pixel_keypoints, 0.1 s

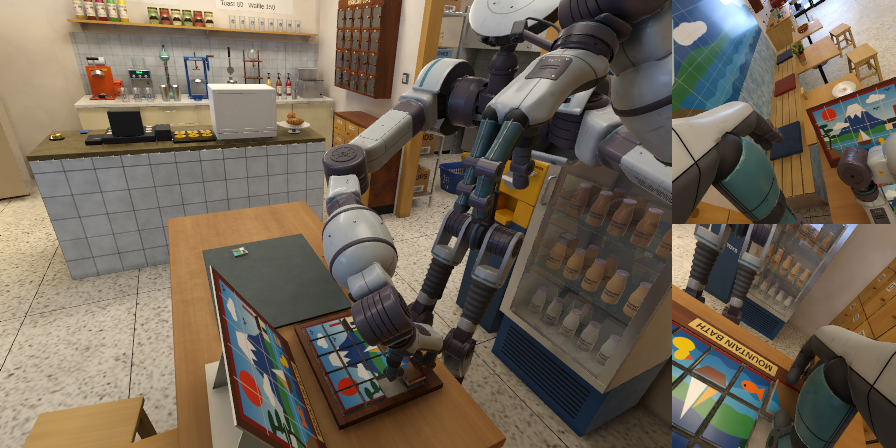R 165 324 764, -5 88 47, 91 -15 38, 23, tips 24 28 134, 25 86 135, 9 56 79. L 211 -45 453, -5 88 47, 75 -28 60, 119, tips 22 14 152, 30 -130 154, 6 -130 154. Base. Camera 666, 5 -88 -47

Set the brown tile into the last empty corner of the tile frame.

R582661503568723507578718499t501513495i502488495m500499501 L688301500 B500500500
